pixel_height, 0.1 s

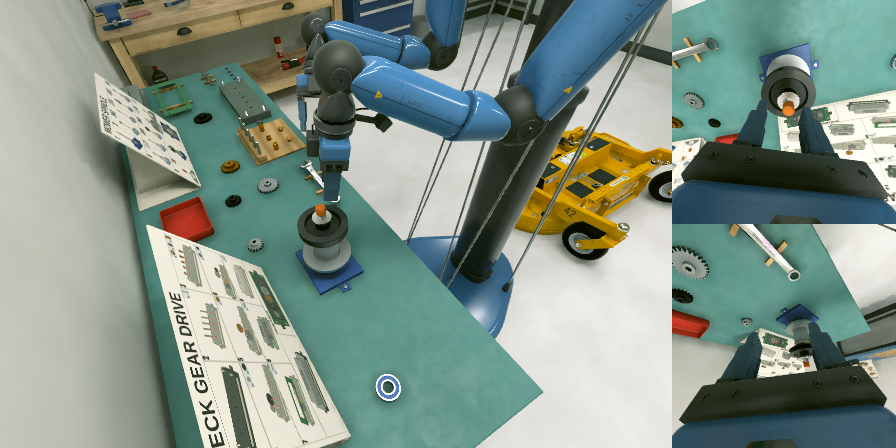R -80 459 749, -5 82 -57, 100 0 -8, 64. L -42 425 479, -14 99 -1, 8 0 -100, 44. Base. Camera 673, -5 75 66, 100 7 0

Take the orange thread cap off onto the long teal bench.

R317126214 L328185246 B500500500
